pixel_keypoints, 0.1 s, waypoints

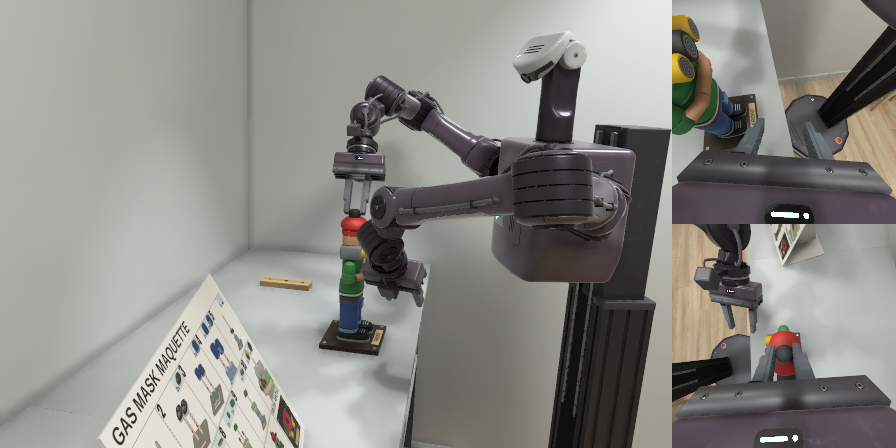R 41 -33 1197, -12 96 -26, -98 -7 19, 24. L 138 148 1130, 29 57 77, 89 13 -44, 55. Base. Camera 536, 3 -97 -22

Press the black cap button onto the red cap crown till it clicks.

R524399499530477499506475501 L554562500584612500549602500 B500500500
